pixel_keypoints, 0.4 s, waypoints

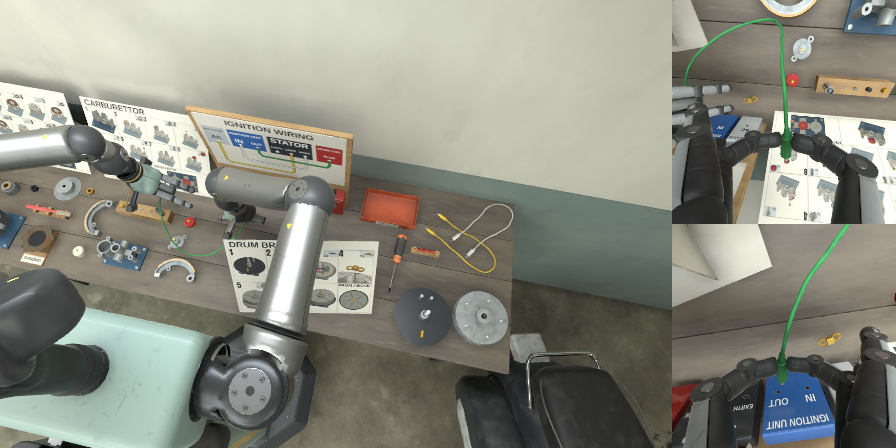R -284 -16 1198, -2 24 97, -96 -26 5, 6, tips 0 -15 127, 23 88 140, 0 9 130, -23 89 140. L -504 -91 1086, 9 26 96, -97 -19 14, 7, tips 0 16 128, 23 -89 140, 0 -9 130, -23 -77 145. Base. Camera 1208, 0 -38 -93

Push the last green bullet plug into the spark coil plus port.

R430449446438469451433467450t500509496i500496502m500486492r500494503 L338418549355440543360441544t500495497i500501500m500509495r500500500 B500500500
